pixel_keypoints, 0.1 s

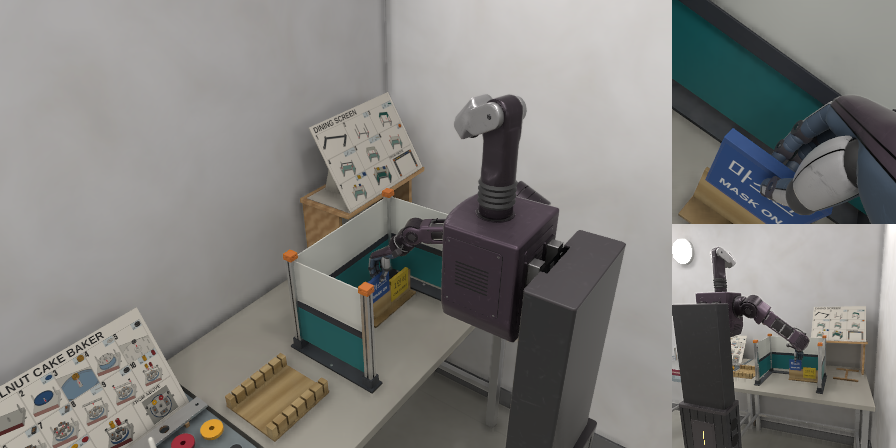R 129 163 1728, -6 93 35, -79 -26 55, 6, tips 13 30 105, 18 49 105, 3 49 105, -11 48 102, -23 47 92. Base. Camera 1157, -7 -87 -50

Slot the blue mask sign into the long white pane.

R544516495543572496539569493t501515494i499492497m500498499r500497499l500499500 B500500500
